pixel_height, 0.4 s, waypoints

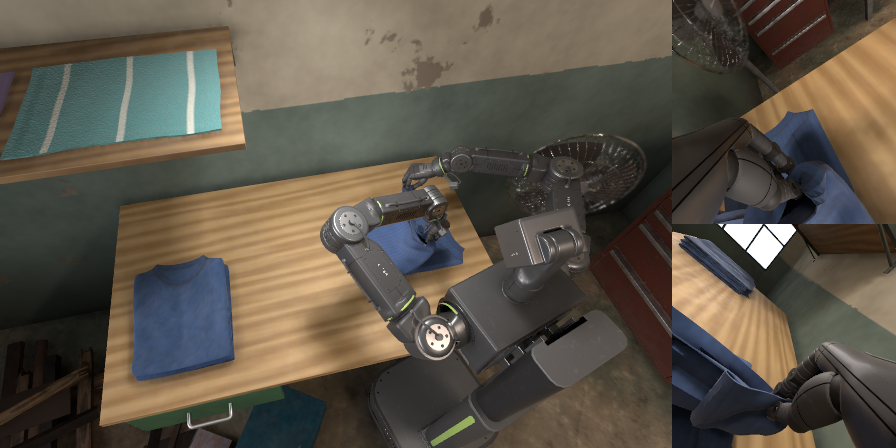R 269 1048 892, -29 96 2, -96 -29 4, 0, tips 12 32 105, 18 43 106, 5 43 107, -10 38 102, -23 40 92. L 319 1048 687, -26 95 -14, -84 -30 -45, 0, tips 13 -30 105, 19 -43 106, 2 -42 105, -10 -40 103, -23 -40 92. Base. Camera 1202, 2 82 58, 100 -2 0

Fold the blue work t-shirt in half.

R414195101499501504500t504533482i497479489m500487493r500500500l499501500 L436245101500500501499t504466482i497518491m502508495r501504498l500500500 B500500500
